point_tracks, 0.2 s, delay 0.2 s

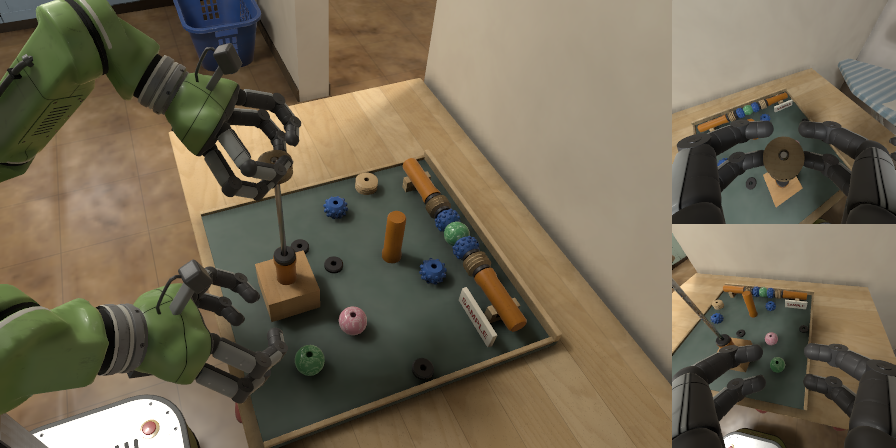R -81 112 578, 67 8 74, 53 65 -55, 40, tips 18 -28 131, 18 28 130, -18 28 130, -18 -28 130. L -55 -72 627, 81 48 34, -17 75 -64, 23, tips 18 21 129, 18 -18 127, -18 -26 130, -18 26 130. Base. Camera 731, 1 -65 -76
0: (161.0, 333.8, 0.490)
1: (249.3, 305.2, 0.594)
2: (273.9, 346.6, 0.561)
3: (0.018, -0.028, 0.131)
4: (0.018, 0.028, 0.130)
5: (-0.018, 0.028, 0.130)
6: (-0.018, -0.028, 0.130)
10: (198.6, 107.1, 0.586)
11: (284.9, 175.3, 0.613)
12: (293.2, 150.7, 0.641)
13: (0.018, 0.021, 0.129)
14: (0.018, -0.018, 0.127)
15: (-0.018, -0.026, 0.130)
16: (-0.018, 0.026, 0.130)
base: (0.000, 0.000, 0.000)

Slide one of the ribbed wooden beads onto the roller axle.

0: (161.1, 333.8, 0.490)
1: (249.5, 305.3, 0.594)
2: (273.9, 346.4, 0.562)
3: (0.018, -0.027, 0.131)
10: (209.7, 157.9, 0.645)
11: (288.2, 217.8, 0.672)
12: (295.5, 194.0, 0.699)
13: (0.018, 0.022, 0.128)
14: (0.018, -0.017, 0.127)
15: (-0.018, -0.018, 0.128)
16: (-0.018, 0.019, 0.128)
